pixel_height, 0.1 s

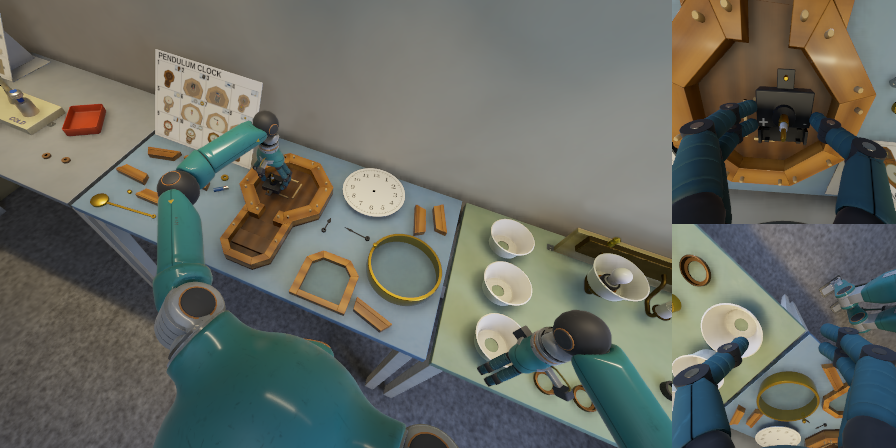R 414 706 136, 0 100 0, -91 0 -41, 79, tips 0 -49 145, 12 48 147, -12 48 147. L -155 822 736, 0 100 -1, -95 0 33, 57, tips 0 37 145, 12 -37 147, -12 -37 147. Base. Camera 907, 6 82 57, 100 -7 0

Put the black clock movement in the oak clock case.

R503364202500500500501t500500500i500501500m500501500 L283176083501505500486t500486497i500511498m500512498 B500500500
